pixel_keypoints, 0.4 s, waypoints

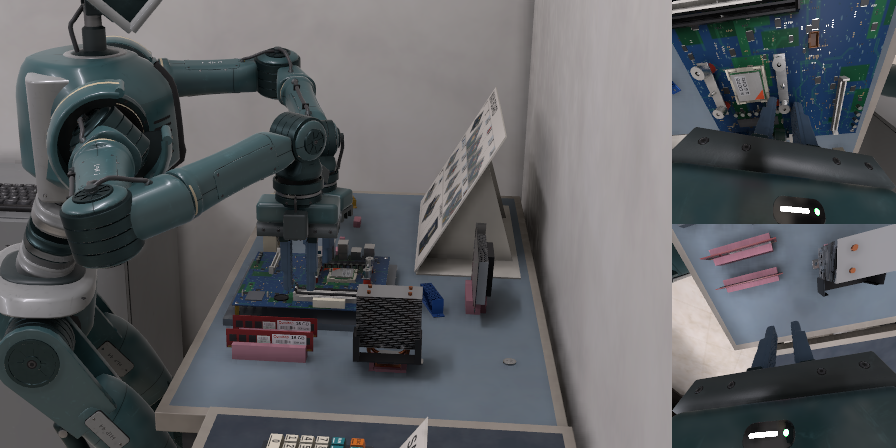R -51 80 1448, 0 94 33, 100 3 -8, 21. L -30 52 1802, 0 94 33, -90 -14 40, 22. Base. Camera 708, 0 -94 -33

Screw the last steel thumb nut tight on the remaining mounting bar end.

R462462500449582500477584500 L482446500471546490493541509 B500500500
